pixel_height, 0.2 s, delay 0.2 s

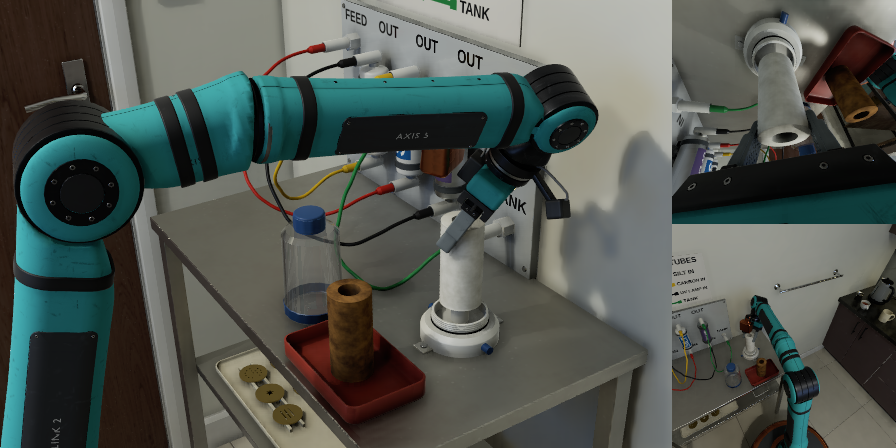R 141 552 1035, -46 85 25, -48 0 -88, 58. Camera 719, -2 46 89, 100 4 0

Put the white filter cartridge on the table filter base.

R457237157500500500490
